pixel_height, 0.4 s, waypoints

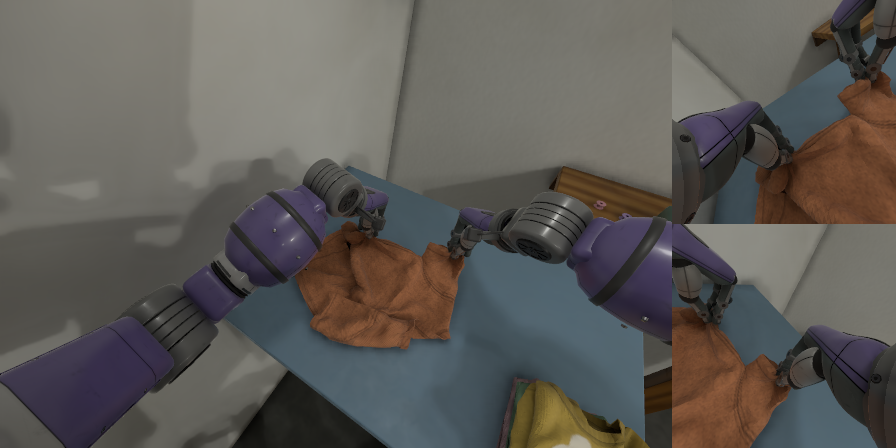R 234 471 353, -14 99 1, 8 0 100, 0, tips 14 42 125, 22 50 126, 4 49 126, -12 47 122. L 78 486 417, 6 100 -1, -56 3 -83, 0, tips 13 -40 124, 22 -50 126, 4 -50 126, -13 -47 122. Base. Head 8 48. Camera 544, 0 74 67, 100 0 0

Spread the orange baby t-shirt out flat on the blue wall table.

R441240074500496500501t508546473i496473485m501484491r500500500 L360223058501496500500t508457473i496528485m502516491r500500500 B485497483
